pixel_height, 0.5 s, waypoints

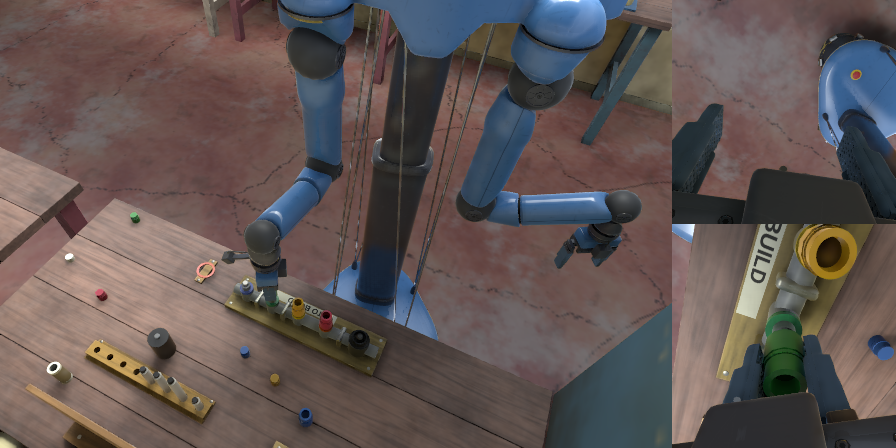R -134 1017 579, 0 100 0, 10 0 -100, 32. L 675 993 666, 0 100 0, -100 0 -8, 94. Base. Camera 1135, 3 79 62, 100 -3 0

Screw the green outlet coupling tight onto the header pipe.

R270293092500500501468 L577260141 B500500500
